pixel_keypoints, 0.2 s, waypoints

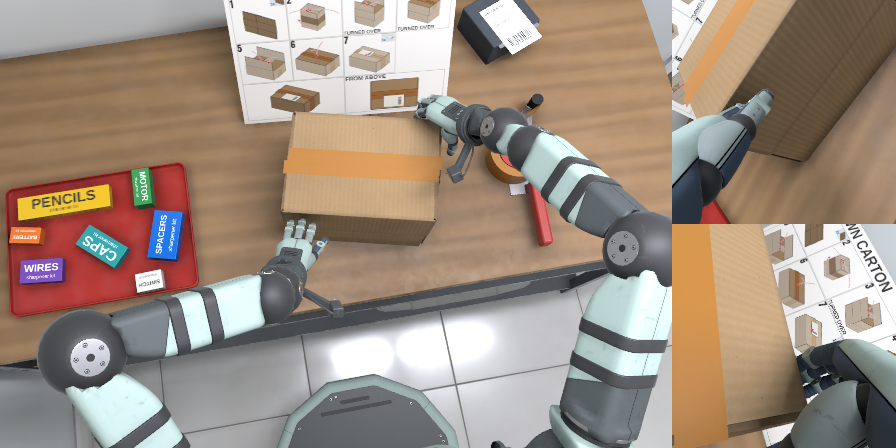R 176 -161 1126, -2 24 97, -63 -75 18, 70, tips 12 -2 104, 18 81 105, 3 80 105, -10 81 102. L -61 83 1068, -3 43 90, -13 89 -43, 25, tips 47 -87 63, 22 -120 81, 3 -129 86, -15 -122 82. Base. Camera 1222, 1 -26 -97

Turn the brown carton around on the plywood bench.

R616343493617413494590356494t500500500i500500500m500499500r500499500 L445506507442570506450530507t499500500i500500500m500500499r500500500 B500500500
